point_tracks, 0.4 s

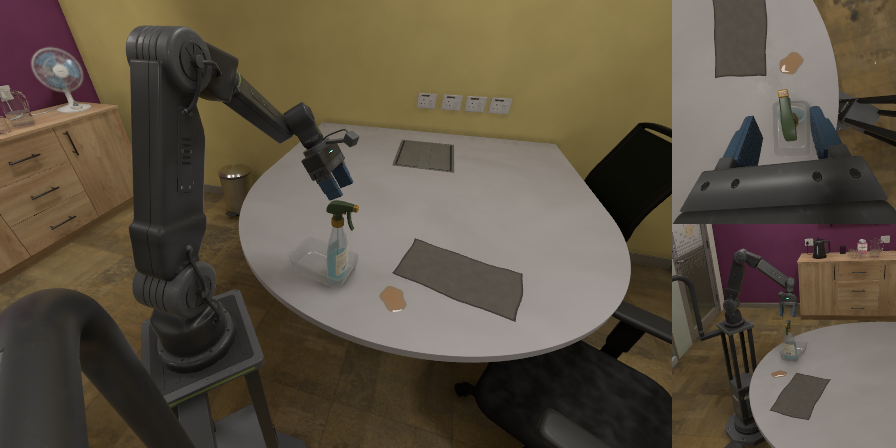R 9 -90 755, 49 82 31, -39 52 -76, 60. Camera 654, 0 -82 -57
0: (313.7, 142.4, 0.717)
1: (344.7, 179.6, 0.785)
2: (332.2, 193.7, 0.724)

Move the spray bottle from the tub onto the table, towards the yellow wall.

0: (314.0, 162.3, 0.744)
1: (342.9, 198.0, 0.805)
2: (333.2, 210.0, 0.757)
